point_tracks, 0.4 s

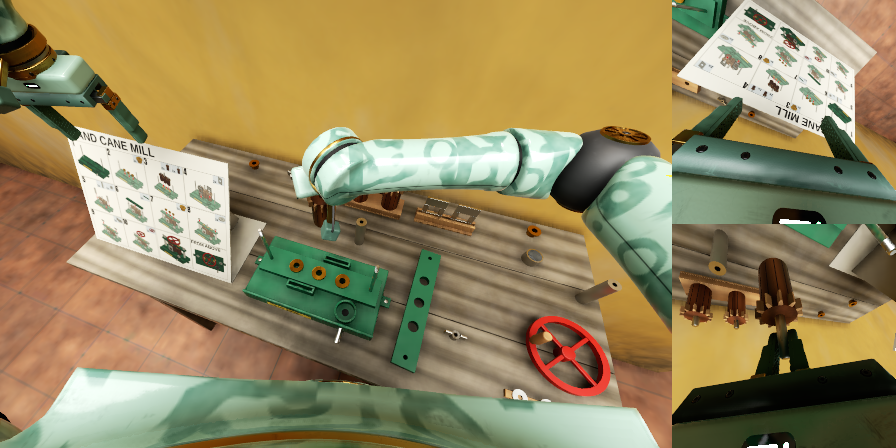R -30 -82 521, -17 -7 98, -96 23 -15, 13. L -398 -156 450, 0 44 90, -100 -5 3, 110. Base. Camera 621, 0 -57 -82
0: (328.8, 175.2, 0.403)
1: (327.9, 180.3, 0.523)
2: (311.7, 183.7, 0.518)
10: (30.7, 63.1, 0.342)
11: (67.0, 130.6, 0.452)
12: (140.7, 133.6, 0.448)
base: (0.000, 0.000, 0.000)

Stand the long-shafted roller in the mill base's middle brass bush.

0: (317.8, 230.0, 0.363)
1: (319.2, 221.8, 0.482)
2: (308.5, 223.5, 0.480)
10: (30.6, 63.0, 0.342)
11: (66.8, 130.4, 0.452)
12: (140.6, 133.6, 0.448)
